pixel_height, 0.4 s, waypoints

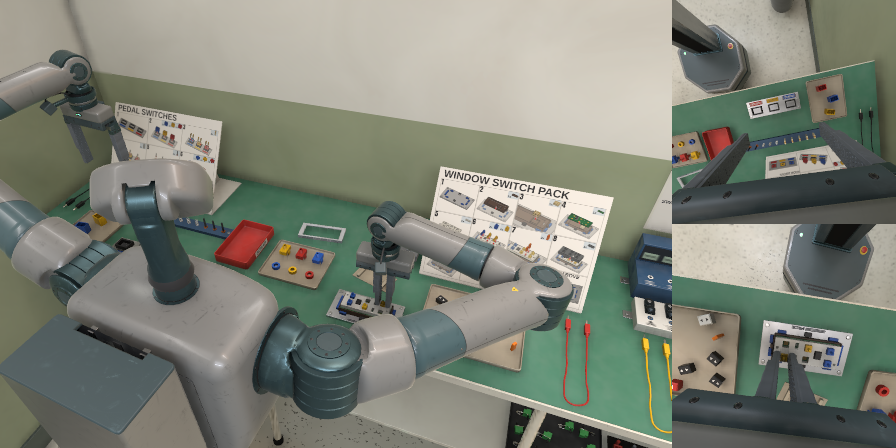R 95 941 820, 0 100 0, -93 0 36, 16. L -625 692 1097, 0 100 0, -91 0 42, 128. Base. Camera 992, -2 64 77, 100 3 0

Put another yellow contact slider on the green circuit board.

R390293075500500500500 L106162300500500500500 B500500500
